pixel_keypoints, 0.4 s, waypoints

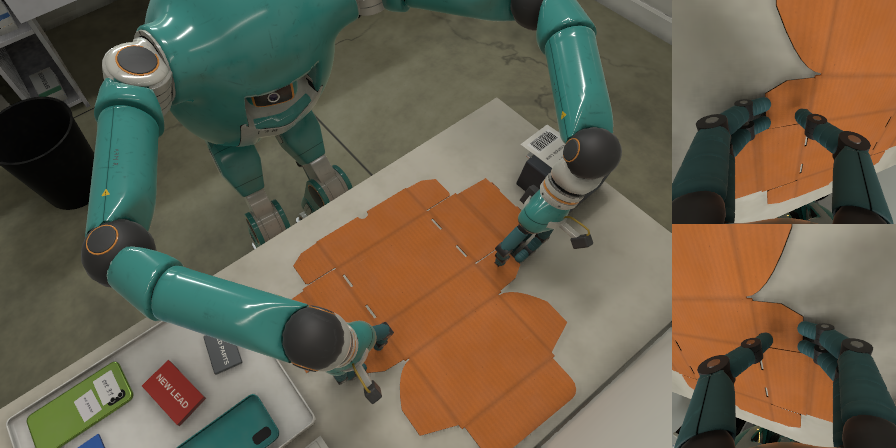R 50 206 768, 33 31 89, -77 64 6, 26, tips 0 -21 146, 12 23 147, -12 23 147. L 304 54 842, -23 65 72, -80 30 -52, 26, tips 0 21 146, 12 -22 147, -12 -22 147. Base. Camera 794, -5 -51 -86

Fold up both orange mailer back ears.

R519657464550659470533680469t500500500i500495499m500495499 L706467455661545462673535456t500500500i500505498m500505498
